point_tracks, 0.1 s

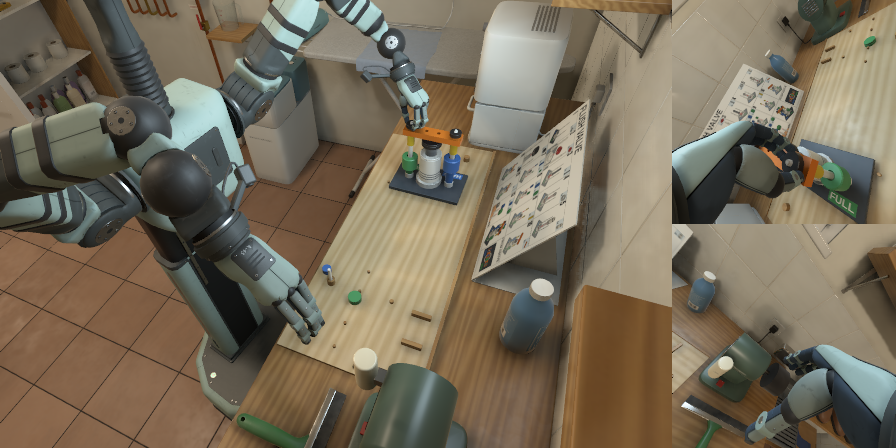R -64 102 540, 9 66 75, 82 38 -44, 81, tips 13 -10 103, 18 89 104, 3 90 105, -11 90 102. L 197 -264 1110, 9 66 75, -58 -57 58, 21, tips 11 -22 104, 21 -56 105, 5 -56 105, -8 -36 47. Base. Camera 883, -9 -66 -75
0: (264.0, 245.0, 0.450)
1: (255.5, 285.8, 0.562)
2: (315.9, 322.6, 0.518)
3: (0.013, -0.010, 0.103)
4: (0.018, 0.089, 0.104)
5: (0.003, 0.090, 0.105)
6: (-0.011, 0.090, 0.102)
10: (412.5, 80.2, 1.021)
11: (405.2, 118.7, 1.122)
12: (416.0, 125.5, 1.098)
13: (0.011, -0.022, 0.104)
14: (0.021, -0.056, 0.105)
15: (0.005, -0.056, 0.105)
16: (-0.008, -0.036, 0.047)
base: (0.000, 0.000, 0.000)

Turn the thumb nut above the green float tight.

0: (264.1, 246.5, 0.450)
1: (255.5, 286.9, 0.562)
2: (316.0, 323.8, 0.518)
10: (412.7, 80.5, 1.020)
11: (409.4, 119.5, 1.118)
12: (411.9, 125.2, 1.101)
13: (0.015, -0.045, 0.095)
14: (0.018, -0.043, 0.101)
15: (0.005, -0.044, 0.100)
16: (-0.008, -0.037, 0.047)
base: (0.000, 0.000, 0.001)
